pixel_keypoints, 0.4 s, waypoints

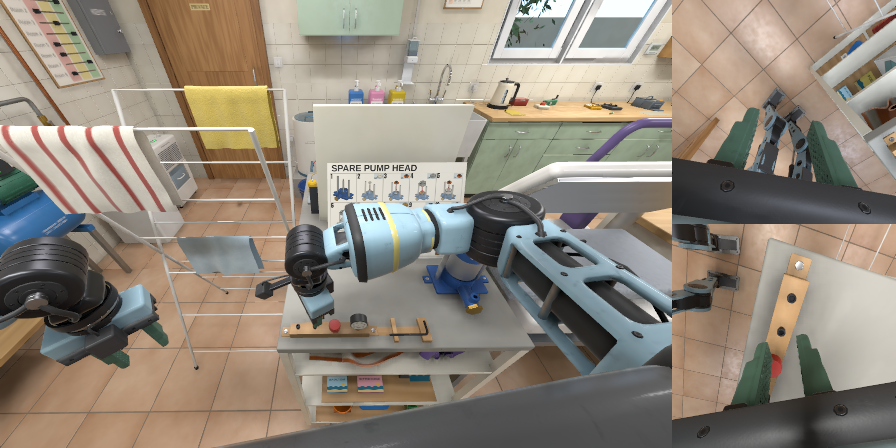R -50 206 519, 0 76 64, -50 -56 66, 26. L -338 218 402, 1 76 65, 80 -39 46, 48. Base. Head -8 40. Camera 567, 0 -77 -64

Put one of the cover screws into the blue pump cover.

R474606549 B500500500
